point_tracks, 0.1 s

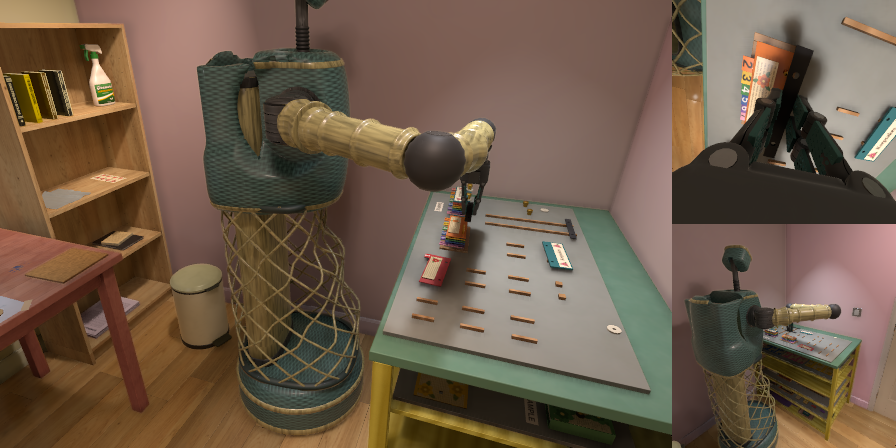R 419 -54 1297, 1 90 43, 94 13 -30, 18. Base. Camera 632, 0 -90 -43
0: (474.1, 168.9, 1.246)
1: (462.8, 205.0, 1.303)
2: (475.2, 206.4, 1.291)
base: (0.000, 0.000, 0.000)

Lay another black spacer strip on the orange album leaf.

0: (471.2, 172.1, 1.249)
1: (461.0, 208.1, 1.305)
2: (470.7, 209.3, 1.296)
